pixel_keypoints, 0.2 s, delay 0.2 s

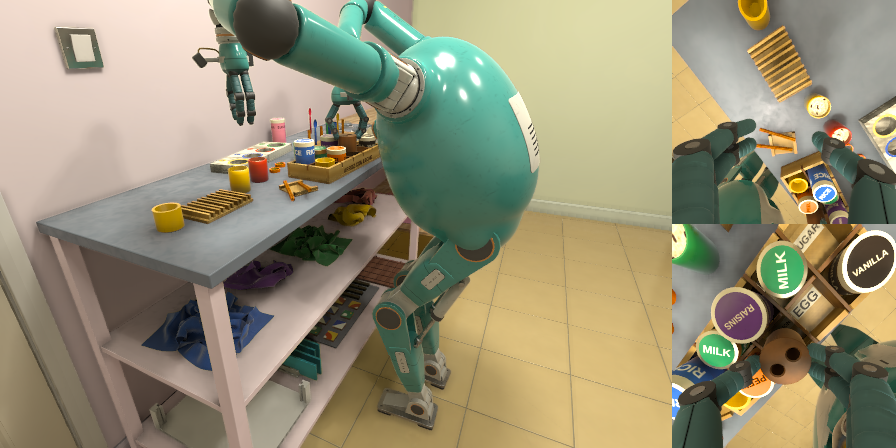R 33 -271 1128, 2 91 42, 97 -12 20, 48, tips 0 -33 145, 12 33 146, -12 33 146. L -217 -247 850, 3 91 41, -47 -35 81, 61, tips 0 40 145, 12 -38 147, -12 -38 147. Base. Camera 1167, -3 -91 -41

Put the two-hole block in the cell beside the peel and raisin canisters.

R510303499502366503519365501t500514497i500490498m500490498 L397251500400334503409340497t500500500i500499500m500500500 B500500500
